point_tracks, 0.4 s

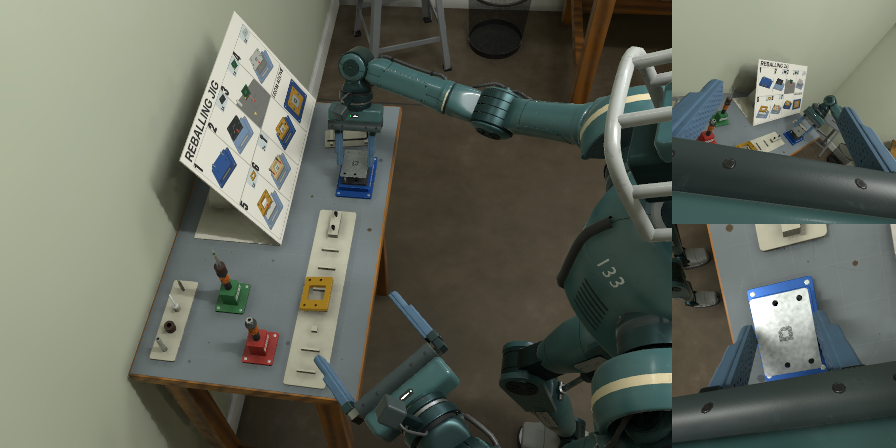R 41 -138 1537, 0 89 46, -98 -8 15, 55. L 31 135 875, -53 -62 58, 76 -65 0, 110. Base. Camera 1240, -9 -57 -82
0: (355.0, 105.2, 1.482)
1: (371.3, 160.1, 1.531)
2: (336.9, 157.7, 1.542)
10: (418.7, 408.5, 0.805)
11: (400.9, 298.6, 0.875)
12: (320.1, 367.1, 0.875)
base: (0.000, 0.000, 0.000)

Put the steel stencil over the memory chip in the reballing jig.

0: (355.7, 107.8, 1.485)
1: (370.9, 162.4, 1.535)
2: (338.8, 160.2, 1.546)
10: (418.7, 408.3, 0.806)
11: (400.9, 298.6, 0.875)
12: (320.1, 367.0, 0.875)
